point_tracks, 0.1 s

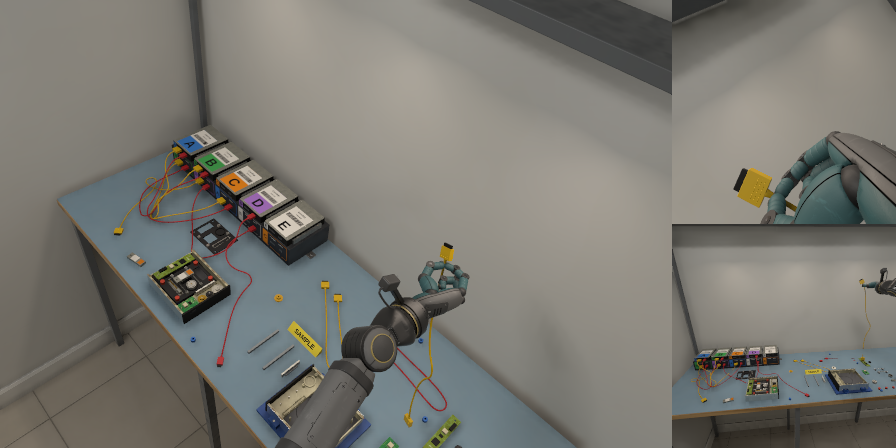R 183 67 883, 16 -66 74, 98 19 -4, 0, tips 16 31 91, 16 43 92, 6 37 54. Base. Camera 1203, 10 -69 -72
0: (443.7, 319.8, 0.795)
1: (438.5, 261.8, 0.884)
2: (450.3, 264.1, 0.883)
3: (0.016, 0.031, 0.091)
4: (0.016, 0.043, 0.092)
5: (0.006, 0.037, 0.054)
base: (0.000, 0.000, 0.000)

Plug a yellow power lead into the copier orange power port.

0: (432.6, 305.9, 0.786)
1: (446.7, 248.7, 0.867)
2: (458.7, 253.1, 0.862)
3: (0.015, 0.035, 0.089)
4: (0.017, 0.039, 0.090)
